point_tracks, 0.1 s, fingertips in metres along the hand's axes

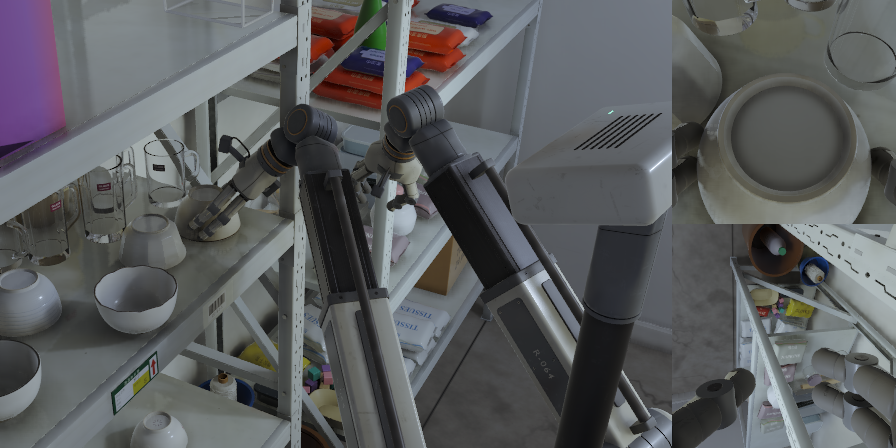R 73 -45 1536, -18 50 85, -91 -41 4, 34, tips 0 -26 146, 12 25 146, -12 25 146. L -213 -22 1528, -71 53 46, 18 -49 85, 98, tips 0 58 145, 12 -55 147, -12 -58 146. Camera 2048, 4 -86 -51
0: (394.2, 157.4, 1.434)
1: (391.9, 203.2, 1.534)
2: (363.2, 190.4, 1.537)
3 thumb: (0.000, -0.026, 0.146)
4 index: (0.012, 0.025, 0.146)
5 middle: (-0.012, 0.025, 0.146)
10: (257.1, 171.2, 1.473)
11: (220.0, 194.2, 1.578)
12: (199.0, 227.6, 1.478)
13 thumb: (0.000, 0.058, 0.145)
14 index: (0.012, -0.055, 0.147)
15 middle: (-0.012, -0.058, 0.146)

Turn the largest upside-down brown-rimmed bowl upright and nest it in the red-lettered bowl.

0: (394.2, 157.3, 1.434)
1: (392.3, 203.2, 1.534)
2: (363.0, 190.4, 1.537)
3 thumb: (0.000, -0.027, 0.146)
4 index: (0.012, 0.025, 0.147)
5 middle: (-0.012, 0.025, 0.147)
10: (257.1, 171.1, 1.473)
11: (219.0, 195.8, 1.573)
12: (200.2, 225.7, 1.483)
13 thumb: (0.000, 0.060, 0.146)
14 index: (0.012, -0.046, 0.147)
15 middle: (-0.012, -0.055, 0.147)
